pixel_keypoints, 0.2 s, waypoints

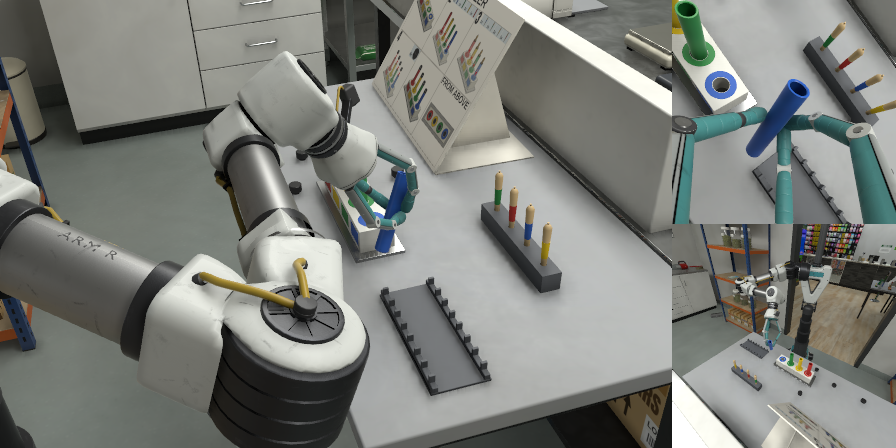R 88 -19 1019, 49 40 78, 69 37 -62, 13, tips 0 -26 201, 6 3 200, -5 3 201. Base. Camera 679, -6 -83 -56

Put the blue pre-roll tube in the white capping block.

R505432525541440527553446537t500506499i498497498m502496498 B500500500
